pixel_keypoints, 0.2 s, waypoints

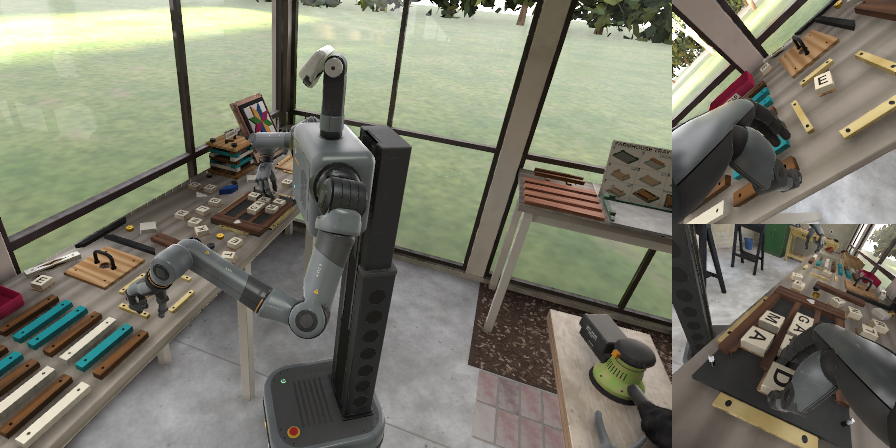R -287 -139 1890, 25 89 38, -36 45 -82, 35, tips 17 20 124, 26 71 125, 6 71 124, -14 43 56. L -495 230 1131, -7 86 50, 93 24 -27, 45, tips 17 -16 124, 26 -77 125, 6 -77 125, -13 -40 67. Base. Camera 1744, 8 -86 -51

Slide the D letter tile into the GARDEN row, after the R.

R424419488434454485431459491t501502500i500499499m500499499r500500500 L309572500327632499305621501t500501500i500500500m500501500r500500500 B500500500
